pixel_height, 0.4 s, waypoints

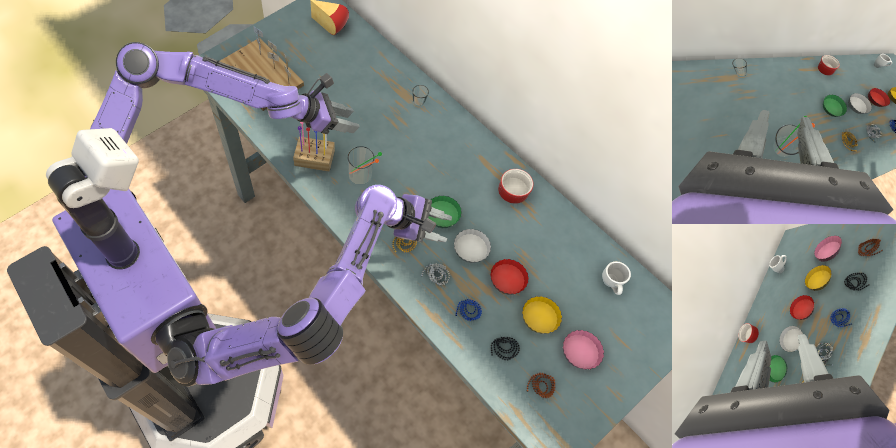R 227 1249 638, 75 65 9, -24 39 -89, 40. L 20 1276 965, 77 61 20, 28 -3 -96, 42. Camera 1504, -1 89 46, 100 1 0

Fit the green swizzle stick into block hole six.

R447232255500503499500 L385134199496482518496
